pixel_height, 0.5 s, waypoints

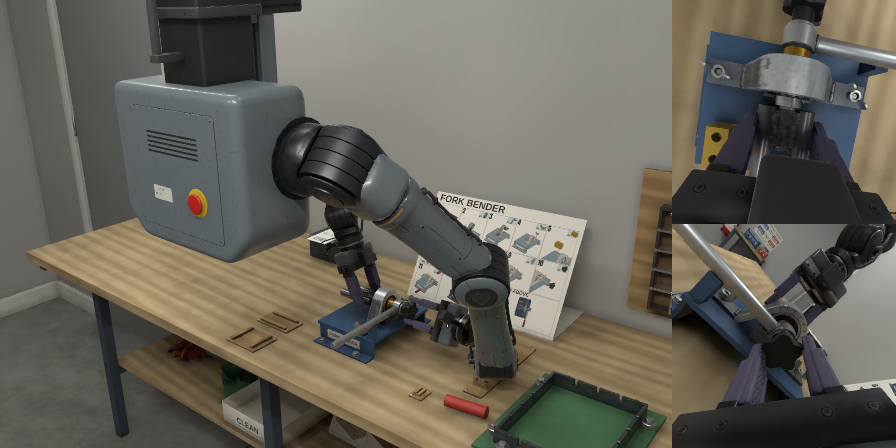R 159 731 1423, -75 0 66, 32 -88 35, 40. L 55 728 1511, 28 93 -25, -67 0 -75, 59. Base. Camera 818, -1 34 94, 100 3 0

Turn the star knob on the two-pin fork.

R413311086400499589492 L367293092500500500488 B500500500
